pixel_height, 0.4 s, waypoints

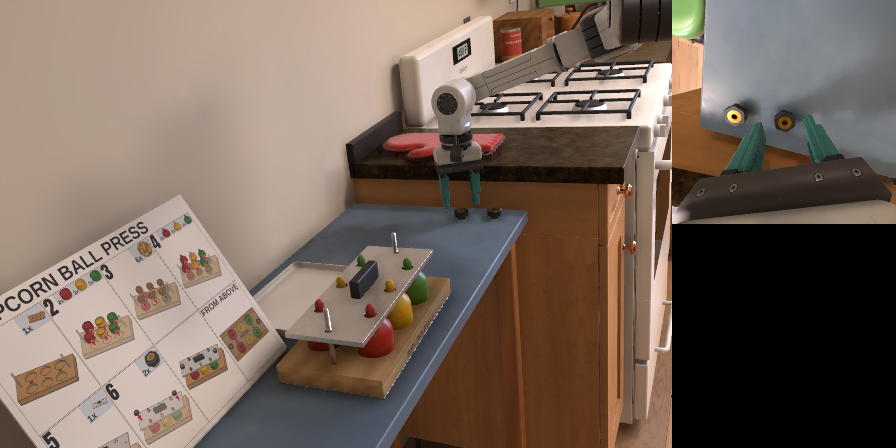R 199 556 1481, 0 100 0, -100 0 -3, 54. Base. Camera 598, -5 36 93, 99 14 0

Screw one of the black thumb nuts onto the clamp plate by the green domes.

R460211016500500500460 B500500500
